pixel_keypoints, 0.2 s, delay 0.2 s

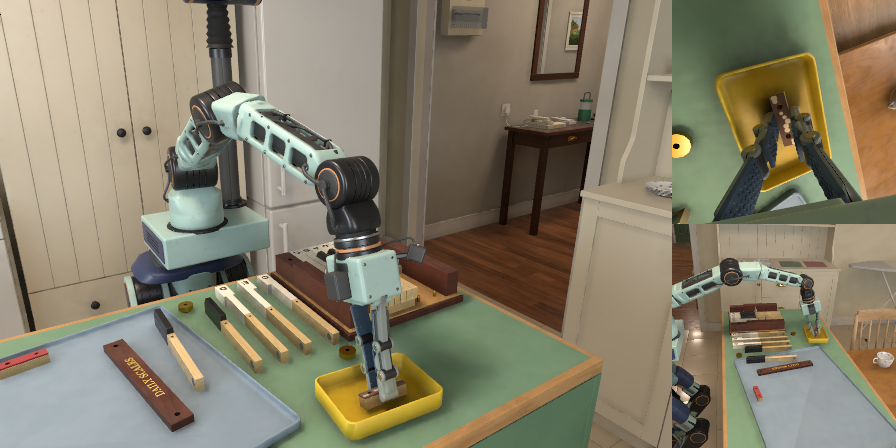R 63 218 715, 17 98 7, 46 -2 -89, 17. Base. Camera 472, 0 -95 -32

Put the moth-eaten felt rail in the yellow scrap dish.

R529610501535728507553741494 B500500500
